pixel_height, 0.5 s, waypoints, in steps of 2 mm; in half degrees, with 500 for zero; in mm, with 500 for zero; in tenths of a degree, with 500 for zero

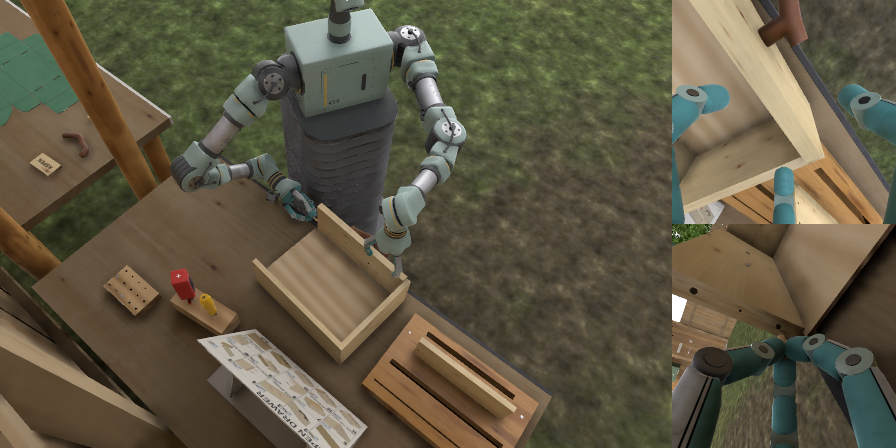R -57 1339 846, 69 17 -70, -12 99 12, 1, tips 0 -7 146, 8 5 146, -8 5 146. L 172 1195 619, 0 100 0, 71 -1 70, 90, tips 0 53 147, 46 -27 146, -46 -26 147. Base. Camera 2141, 2 86 52, 100 -2 0

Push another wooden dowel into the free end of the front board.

R310214401500500499499t500505497i489495494m511496494 L387257470500500500483t500488500i490506500m510506500 B500500500
